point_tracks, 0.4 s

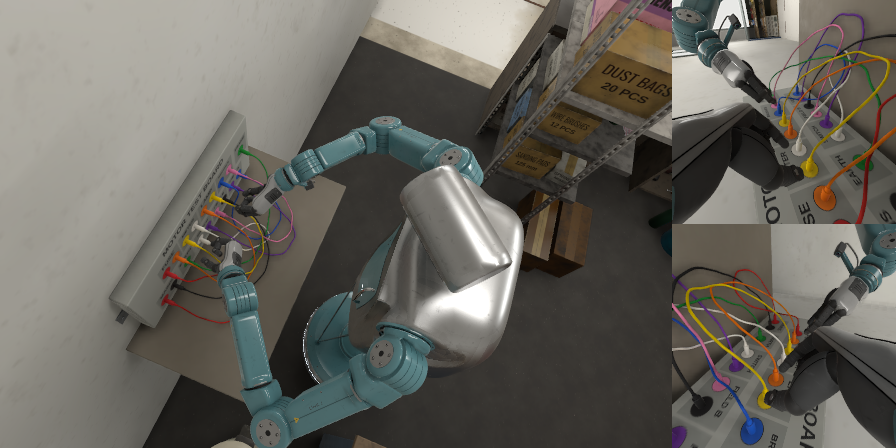R -261 -64 1240, -80 -4 59, -35 83 -42, 20, tips 15 23 124, 15 71 125, 6 45 72. L -327 74 1154, -82 -8 57, -37 83 -41, 20, tips 15 -23 125, 15 -71 125, 7 -44 71. Base. Camera 1346, 14 -40 -91
0: (272.5, 200.7, 1.169)
1: (244.7, 194.4, 1.249)
2: (238.4, 206.1, 1.232)
3: (0.015, 0.023, 0.124)
4: (0.015, 0.071, 0.125)
5: (0.006, 0.045, 0.072)
10: (241.3, 257.1, 1.085)
11: (205.5, 258.0, 1.145)
12: (213.0, 244.8, 1.162)
13: (0.015, -0.023, 0.125)
14: (0.015, -0.071, 0.125)
15: (0.007, -0.044, 0.071)
base: (0.000, 0.000, 0.000)

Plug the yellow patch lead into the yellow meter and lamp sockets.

0: (297.4, 192.2, 1.149)
1: (267.9, 186.1, 1.229)
2: (261.4, 198.5, 1.211)
3: (0.015, 0.021, 0.124)
4: (0.015, 0.073, 0.125)
5: (0.007, 0.044, 0.073)
10: (257.4, 272.7, 1.040)
11: (219.1, 273.3, 1.101)
12: (227.3, 258.4, 1.118)
13: (0.015, -0.021, 0.125)
14: (0.015, -0.073, 0.125)
15: (0.007, -0.044, 0.074)
